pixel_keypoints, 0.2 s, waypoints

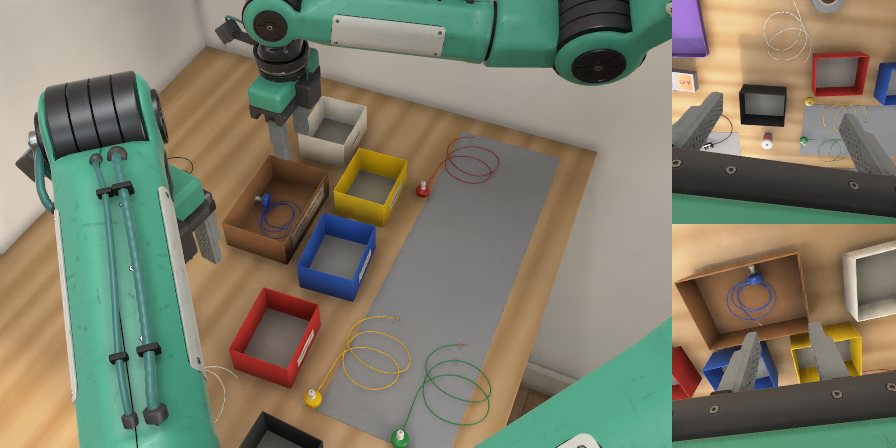R -62 -121 974, 4 65 76, 44 -70 57, 46. L -159 65 656, 4 65 76, 56 -64 52, 110. Camera 1573, -4 -65 -76

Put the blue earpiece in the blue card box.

R420283502420406503440364501 L300476500
